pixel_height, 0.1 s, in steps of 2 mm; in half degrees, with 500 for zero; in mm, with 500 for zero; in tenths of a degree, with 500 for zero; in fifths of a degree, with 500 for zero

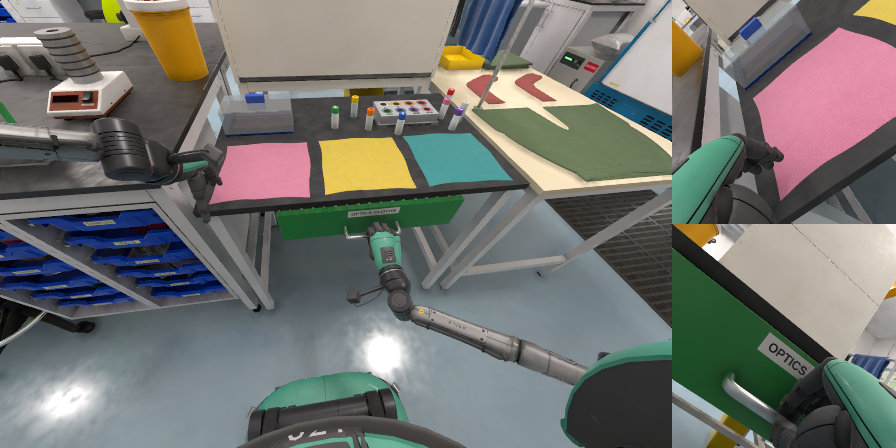R 112 536 374, -9 65 75, -8 -76 65, 4, tips 15 42 123, 17 61 125, 5 62 125, -12 64 121, -28 58 109. L -279 376 367, 0 100 0, 14 0 -99, 96, tips 15 12 123, 21 -106 124, 4 -106 125, -13 -107 122, -28 -104 102. Base. Head -8 42. Camera 1249, 2 78 62, 100 -2 0

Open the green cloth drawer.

R371242358500500501496t506537476i503476490m500489495r500496499l500500500 L210197437500500500500 B500500500
